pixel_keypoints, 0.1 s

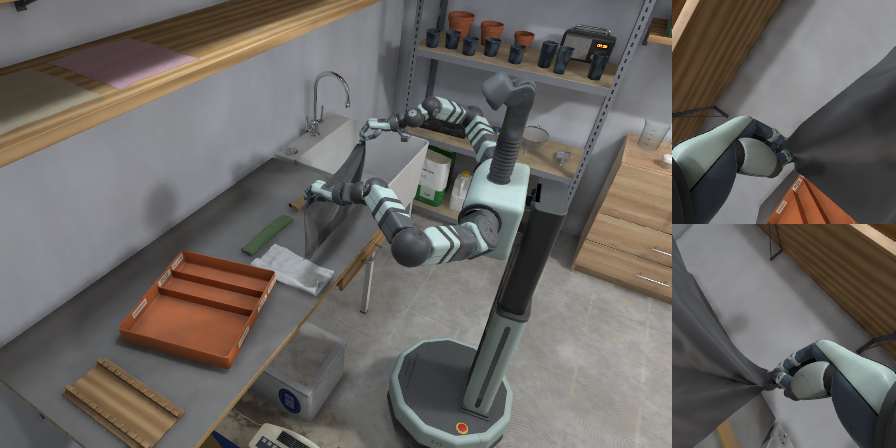R 104 -313 1756, -55 62 56, -83 -48 -28, 0, tips 15 45 100, 18 49 106, 5 42 104, -10 40 103. L -71 -71 1449, -47 50 73, 71 70 -2, 0, tips 12 -44 100, 18 -47 105, 4 -47 104, -11 -43 102. Base. Camera 2039, 3 -78 -62

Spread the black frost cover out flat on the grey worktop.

Rt503521485i499477489m499493496r500500500 L494432500479468500474461500t505478485i498521490m500508496r500500500 B500500500
